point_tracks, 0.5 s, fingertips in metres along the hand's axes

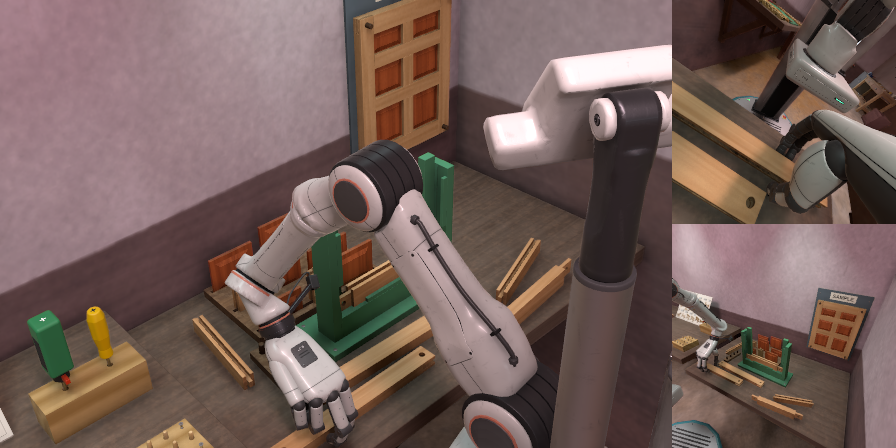R -21 356 1479, 6 83 55, 65 39 -65, 49, tips 22 31 177, 34 101 178, 9 101 178, -14 57 94, -30 56 84. Base. Camera 1133, -5 -83 -55
0: (318.6, 371.4, 1.413)
1: (311.0, 409.8, 1.502)
2: (335.8, 430.6, 1.456)
3 thumb: (0.022, 0.031, 0.177)
4 index: (0.034, 0.101, 0.178)
5 middle: (0.009, 0.101, 0.178)
6 ring: (-0.014, 0.057, 0.094)
7 little: (-0.030, 0.056, 0.084)
base: (0.000, 0.000, 0.000)

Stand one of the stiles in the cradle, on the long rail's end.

0: (318.9, 372.6, 1.413)
1: (312.5, 412.1, 1.499)
2: (334.2, 430.4, 1.460)
3 thumb: (0.021, 0.038, 0.177)
4 index: (0.034, 0.095, 0.178)
5 middle: (0.009, 0.096, 0.178)
6 ring: (-0.014, 0.056, 0.094)
7 little: (-0.030, 0.055, 0.084)
